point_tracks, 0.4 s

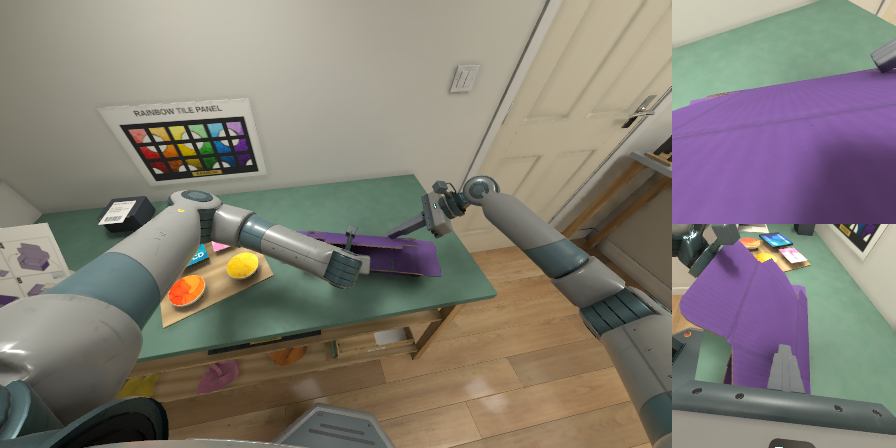R 172 30 728, -70 42 58, 12 -72 68, 0. L 34 109 775, 8 5 100, 99 8 -8, 90. Base. Head 9 46. Camera 652, 0 -70 -72
0: (427.9, 215.6, 0.659)
1: (391.7, 235.4, 0.721)
2: (391.5, 230.5, 0.735)
10: (344.1, 260.4, 0.656)
11: (362.6, 258.0, 0.771)
12: (328.7, 254.9, 0.780)
base: (0.000, 0.000, 0.000)
head: (0.150, 0.800)

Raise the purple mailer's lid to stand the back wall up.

0: (427.6, 190.3, 0.711)
1: (393.9, 210.8, 0.774)
2: (393.6, 206.6, 0.787)
10: (343.8, 261.5, 0.662)
11: (362.3, 259.8, 0.777)
12: (328.6, 256.4, 0.786)
head: (0.148, 0.800)
